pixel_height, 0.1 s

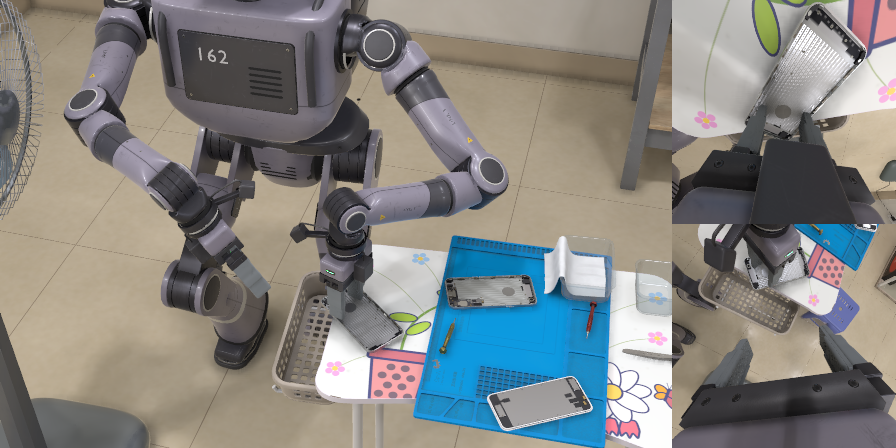R -166 1147 1228, 50 86 -3, 40 -26 -88, 94. L -8 1275 1292, -1 100 0, -55 -1 -83, 48. Camera 1293, -1 65 76, 100 2 0

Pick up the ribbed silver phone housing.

R249273146 L344301015501496500500
